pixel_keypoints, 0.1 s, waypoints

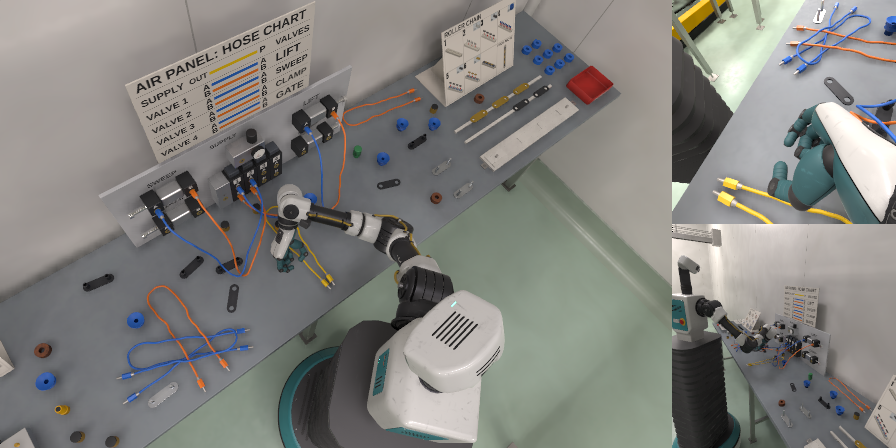R -118 127 1425, 43 64 63, -74 65 -16, 10, tips 18 29 107, 18 65 108, 6 43 74, -10 41 66, -21 39 60. Base. Camera 2301, 11 -42 -90

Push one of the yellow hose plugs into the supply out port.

R454532514477555521469569516t500500500i500500500m500500500r500500499l500500500 B500500500
